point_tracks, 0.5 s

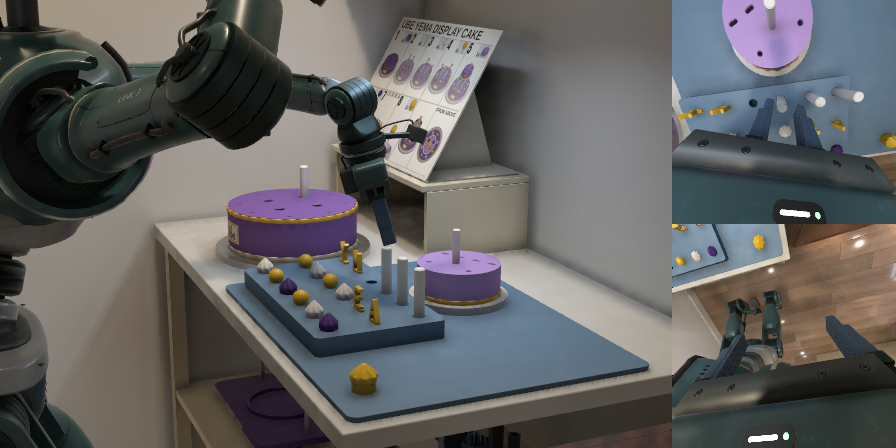R -101 -117 1161, 1 97 26, 36 24 -90, 110. L 78 14 1614, 27 93 25, 2 26 -97, 30. Base. Camera 557, -1 -97 -26
0: (239.5, 3.7, 1.131)
1: (227.0, 107.6, 1.220)
2: (260.5, 124.7, 1.102)
10: (365.7, 157.4, 1.584)
11: (387.3, 236.5, 1.590)
12: (385.2, 227.8, 1.638)
base: (0.000, 0.000, 0.000)

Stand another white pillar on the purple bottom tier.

0: (239.6, 3.9, 1.131)
1: (227.1, 107.8, 1.220)
2: (260.6, 125.0, 1.102)
10: (364.5, 173.9, 1.592)
11: (386.0, 252.5, 1.599)
12: (383.9, 243.3, 1.647)
